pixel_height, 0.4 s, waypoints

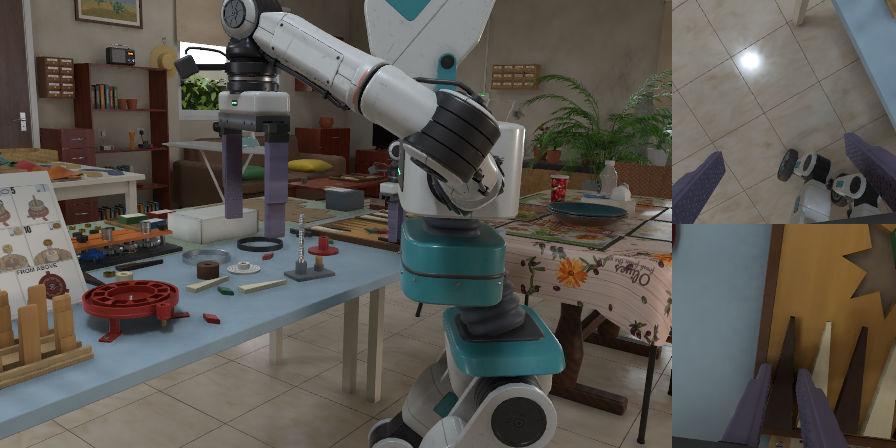R 189 390 1761, 0 100 0, 62 0 79, 27. L -108 155 796, 0 100 0, -51 0 86, 128. Base. Camera 427, 1 20 98, 100 -3 0

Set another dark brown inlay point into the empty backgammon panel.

R395234044500500500480 B500500500
